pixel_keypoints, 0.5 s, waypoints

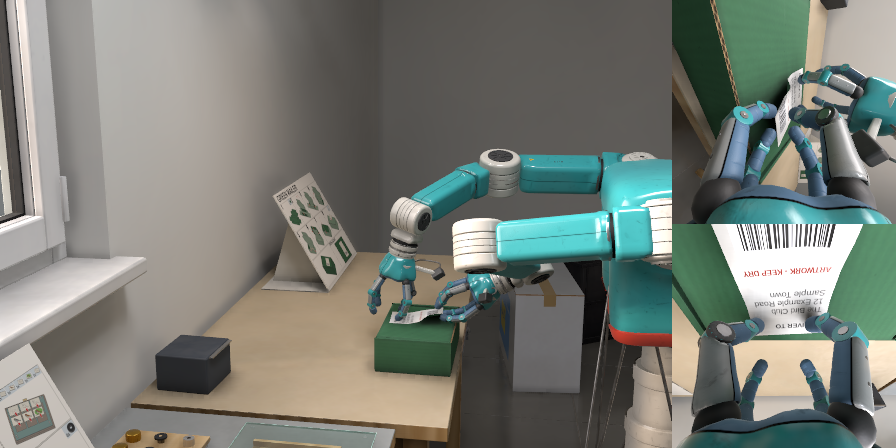R 115 185 1827, -21 94 25, -83 -4 -56, 61, tips 0 -37 123, 38 0 123, 0 38 123, -38 0 123. L 232 182 1797, -84 46 28, -50 -48 -72, 25, tips 0 16 123, 20 0 124, 0 -22 124, -17 0 123. Base. Camera 1410, -1 -98 -21

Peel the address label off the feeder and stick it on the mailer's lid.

R564550500566625501535627499t500497501i502500502m500500500r500500500 L683567487631607490640616487t500499500i497500499m500505499r500500500 B500500500
